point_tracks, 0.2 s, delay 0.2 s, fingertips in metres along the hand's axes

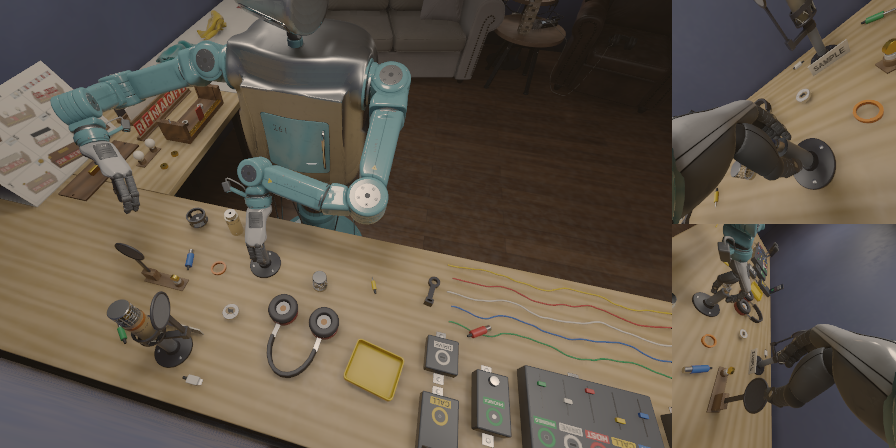R -491 -52 749, -7 86 51, 74 39 -55, 46, tips 15 16 124, 21 77 126, 4 78 126. L -206 72 871, -1 59 80, -5 -80 59, 33, tips 15 -23 125, 21 -71 126, 4 -71 126. Base. Camera 823, 0 -60 -80
0: (111.2, 151.1, 0.687)
1: (120.5, 196.0, 0.767)
2: (131.2, 205.9, 0.730)
3 thumb: (0.015, 0.016, 0.124)
4 index: (0.021, 0.077, 0.126)
5 middle: (0.004, 0.078, 0.126)
10: (250.3, 223.4, 0.775)
11: (260.3, 241.4, 0.887)
12: (258.5, 257.8, 0.856)
13 thumb: (0.015, -0.023, 0.125)
14 index: (0.021, -0.071, 0.126)
15 middle: (0.004, -0.071, 0.126)
base: (0.000, 0.000, 0.000)

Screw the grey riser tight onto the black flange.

0: (111.4, 151.3, 0.688)
1: (120.7, 196.1, 0.767)
2: (131.4, 206.0, 0.731)
10: (250.2, 223.3, 0.775)
11: (260.0, 243.0, 0.884)
12: (258.6, 255.8, 0.860)
13 thumb: (0.015, -0.029, 0.125)
14 index: (0.021, -0.064, 0.126)
15 middle: (0.004, -0.065, 0.126)
